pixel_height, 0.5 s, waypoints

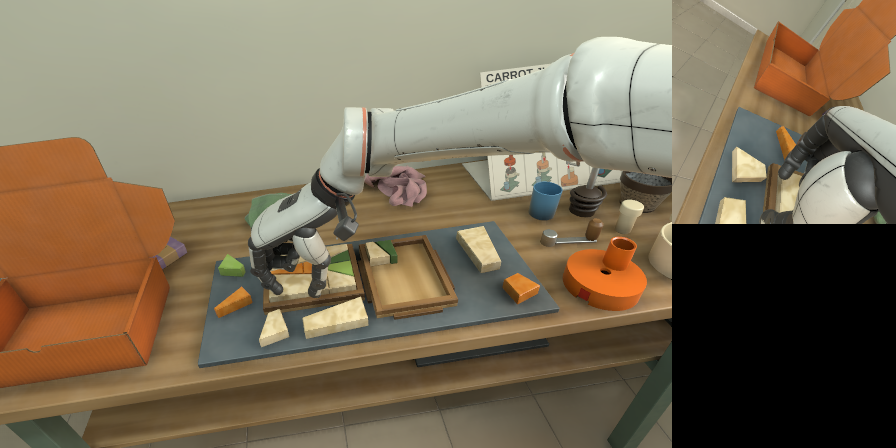R -112 487 486, 1 100 1, -98 1 17, 25, tips 21 34 177, 22 99 178, 9 61 105, -14 57 94, -30 55 84. Base. Camera 571, -5 59 80, 100 8 0

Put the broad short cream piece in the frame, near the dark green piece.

R268307072498466501500t500500500i500500500m500500501r500500501l501500500 B500500500
